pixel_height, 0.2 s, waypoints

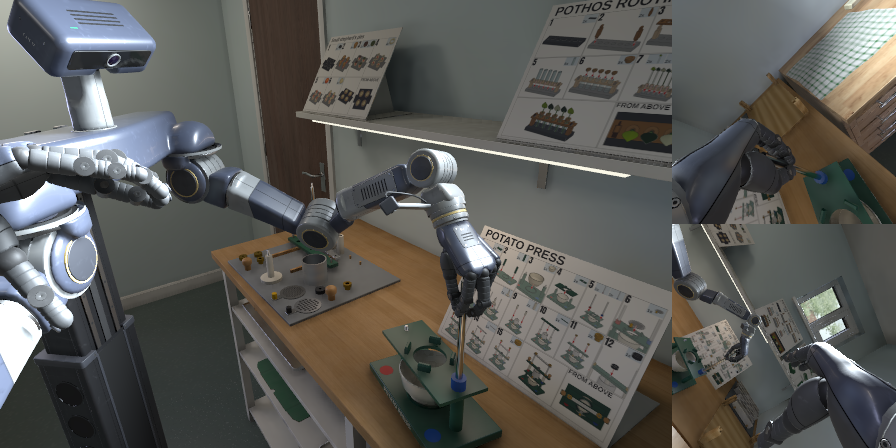R -195 136 310, 70 71 10, 49 -58 66, 96, tips 15 -12 123, 21 106 124, 4 106 125, -13 107 122, -28 104 102. L 185 392 596, 0 100 2, -40 -2 92, 1, tips 17 -40 124, 23 -53 125, 6 -59 125, -10 -42 57, -22 -42 51. Base. Camera 675, -2 37 93, 100 6 0

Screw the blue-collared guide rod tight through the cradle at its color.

R106251539 L461306283498507499499t498488496i499504498m500505498r500500500l500500500 B500500500
